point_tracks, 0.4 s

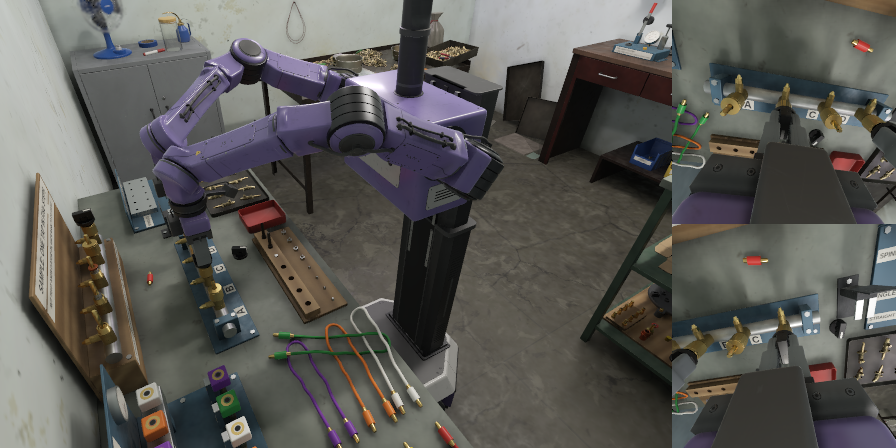R -367 -16 980, -1 80 60, -48 -53 70, 16. L -288 68 869, -1 80 60, -48 -54 70, 16. Base. Camera 1548, -1 -79 -61
0: (172.6, 173.3, 0.908)
1: (185.6, 220.4, 0.967)
2: (182.3, 212.8, 0.993)
10: (189.7, 209.1, 0.796)
11: (199.1, 249.8, 0.881)
12: (203.2, 259.6, 0.856)
base: (0.000, 0.000, 0.000)

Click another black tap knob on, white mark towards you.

0: (171.6, 174.9, 0.909)
1: (185.0, 219.8, 0.975)
2: (183.1, 215.5, 0.989)
10: (188.6, 211.1, 0.798)
11: (200.2, 253.4, 0.878)
12: (202.5, 258.9, 0.864)
